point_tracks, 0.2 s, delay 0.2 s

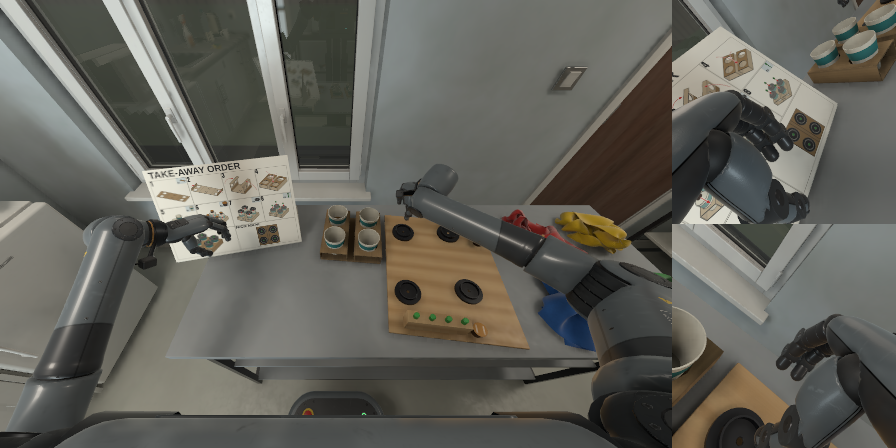R 236 -54 768, 0 66 75, -1 -75 66, 58, tips 17 10 124, 27 84 125, 6 84 125, -13 41 66. L -341 58 640, 21 54 81, -60 73 -33, 44, tips 17 -17 124, 26 -77 124, 6 -77 124, -15 -77 121. Base. Head 0 49. Camera 653, 0 -66 -75
0: (412.8, 179.0, 0.678)
1: (406.2, 215.6, 0.743)
2: (401.4, 199.7, 0.794)
3: (0.017, 0.010, 0.124)
4: (0.027, 0.084, 0.125)
5: (0.006, 0.084, 0.125)
6: (-0.013, 0.041, 0.066)
10: (183.8, 220.0, 0.543)
11: (206.9, 251.8, 0.630)
12: (224.2, 234.9, 0.651)
13: (0.017, -0.017, 0.124)
14: (0.026, -0.077, 0.124)
15: (0.006, -0.077, 0.124)
16: (-0.015, -0.077, 0.121)
base: (0.000, 0.000, 0.000)
head: (0.001, 0.849)

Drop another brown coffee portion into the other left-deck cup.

0: (445.3, 183.0, 0.683)
1: (432.7, 218.7, 0.748)
2: (432.4, 203.2, 0.798)
10: (183.8, 220.0, 0.543)
11: (206.8, 251.8, 0.630)
12: (224.1, 234.9, 0.651)
14: (0.027, -0.077, 0.124)
head: (-0.001, 0.850)
